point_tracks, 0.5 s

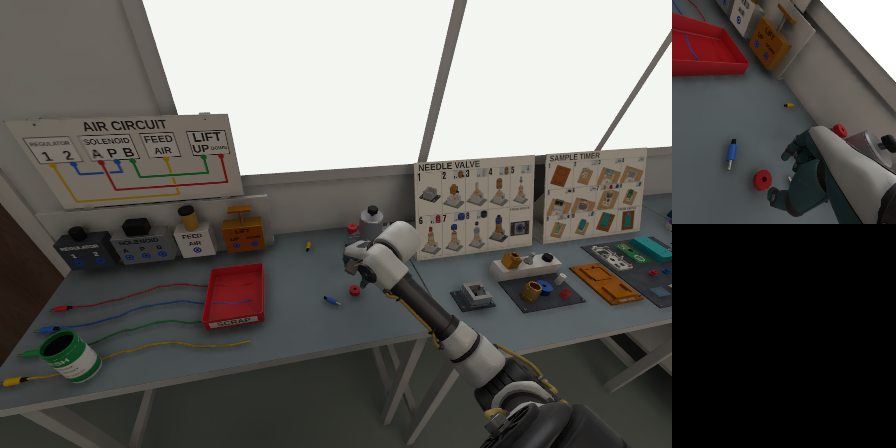R 53 141 740, 0 78 63, -57 -52 64, 26, tips 15 18 125, 15 75 125, 7 43 75, -10 40 66, -21 39 60. Base. Head -33 35. Camera 624, 3 -79 -62
0: (357.1, 242.9, 0.664)
1: (360.4, 281.3, 0.725)
2: (349.8, 270.3, 0.755)
3: (0.015, 0.018, 0.125)
4: (0.015, 0.075, 0.125)
5: (0.007, 0.043, 0.075)
6: (-0.010, 0.040, 0.066)
7: (-0.021, 0.039, 0.060)
base: (0.000, 0.000, 0.000)
head: (-0.574, 0.613)

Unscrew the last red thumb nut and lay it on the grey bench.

0: (345.0, 194.2, 0.670)
1: (358.2, 234.0, 0.732)
2: (351.4, 223.8, 0.766)
4: (0.015, 0.076, 0.125)
